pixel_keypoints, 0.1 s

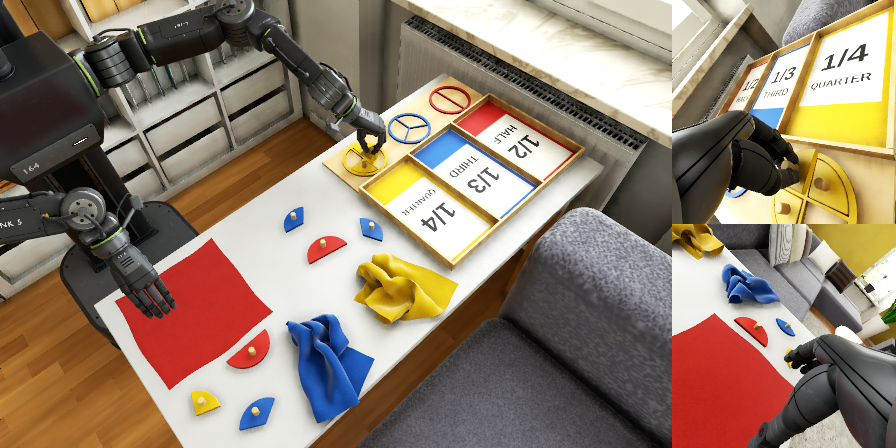R -341 124 911, 5 58 81, 68 58 -45, 81, tips 13 -10 103, 18 89 104, 3 90 105, -11 90 102, -24 88 86. L 86 -185 1181, 4 58 81, -100 4 3, 3, tips 12 -31 105, 20 -46 105, 5 -47 106, -8 -36 47, -18 -35 42. Base. Camera 926, -5 -58 -81

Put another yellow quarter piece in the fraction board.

R296547500308571500335622500 L539333519535388517541388517t501487495i498507497m500507497r500501501l500500500
